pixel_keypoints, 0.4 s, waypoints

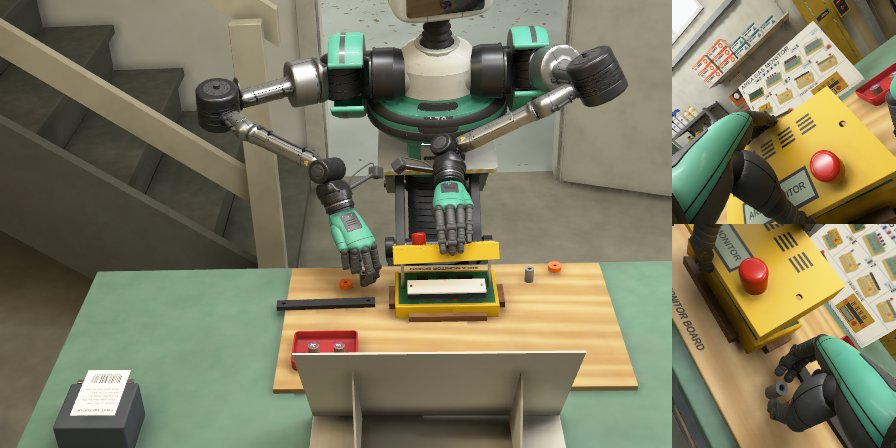R 57 100 1943, 7 86 51, 44 43 -78, 29, tips 15 25 124, 24 69 125, 6 69 126, -10 40 66, -21 39 60. L 213 48 1868, 3 100 2, 7 -2 100, 96, tips 16 20 119, 21 -113 120, 4 -111 122, -13 -111 120, -28 -105 102. Base. Camera 1151, -6 -85 -53

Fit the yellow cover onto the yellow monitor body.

R523496500520562501533581499t500500500i500499500m500500500r500501500l500500500 L608440477608518491610542493t496480505i500516505m500509501r500505501l500500500 B500500500
